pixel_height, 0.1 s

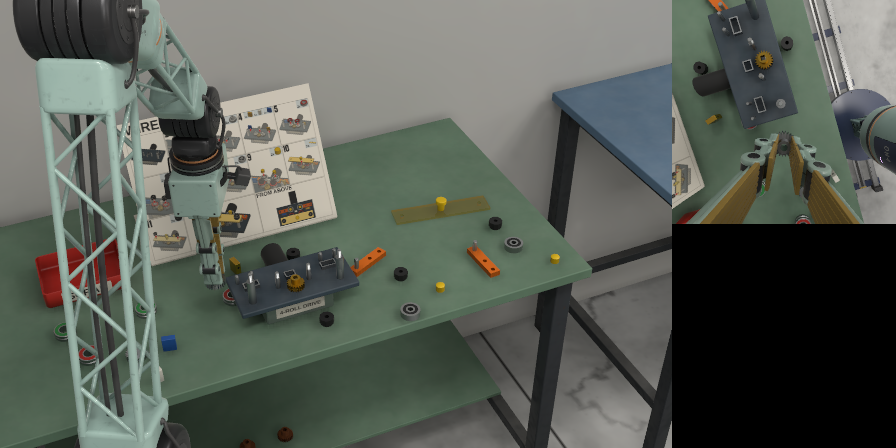R -267 1142 1349, 0 100 1, -6 1 -100, 19. Base. Camera 1298, -2 61 79, 100 4 0

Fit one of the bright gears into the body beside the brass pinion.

R232249184499496499481 B500500500
